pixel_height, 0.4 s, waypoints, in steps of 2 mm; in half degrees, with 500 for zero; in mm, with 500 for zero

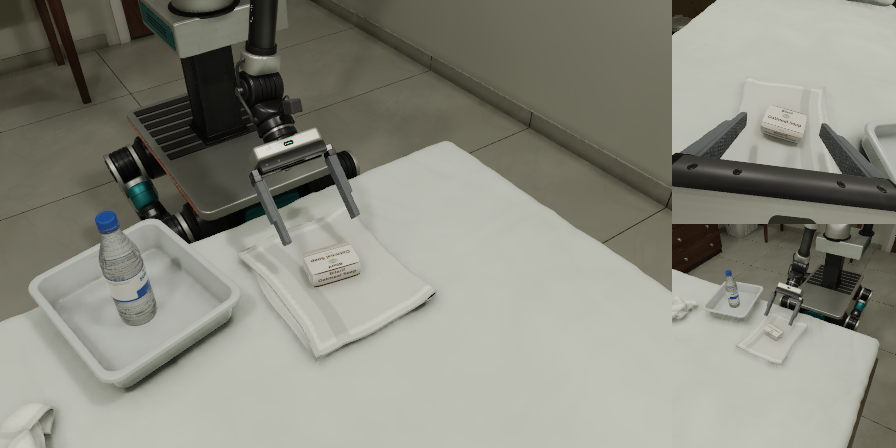R -53 714 841, 39 64 -66, -86 0 -51, 126. Camera 1304, -2 65 76, 100 3 0

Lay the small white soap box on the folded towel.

R309187326533500519500
